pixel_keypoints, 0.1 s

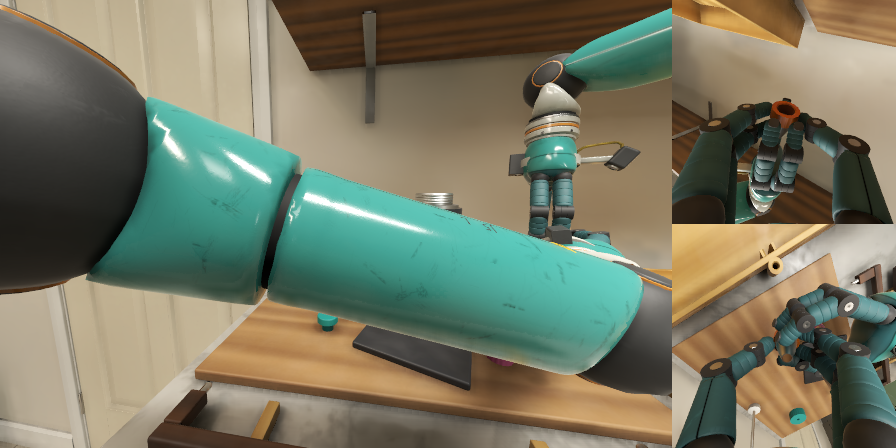R 300 28 342, -8 100 -1, -56 -6 -83, 21, tips 0 -19 145, 12 21 146, -12 19 146. L 296 31 336, 55 -12 82, -81 12 57, 23, tips 0 21 145, 12 -19 147, -12 -18 146. Base. Head -10 8. Camera 225, 0 -99 -14

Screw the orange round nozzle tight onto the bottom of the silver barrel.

R710405500702527483705527519t500510497i500492497m500493498 L725566498693532486718530512t500486495i500511497m500508497 B500500500 E500500
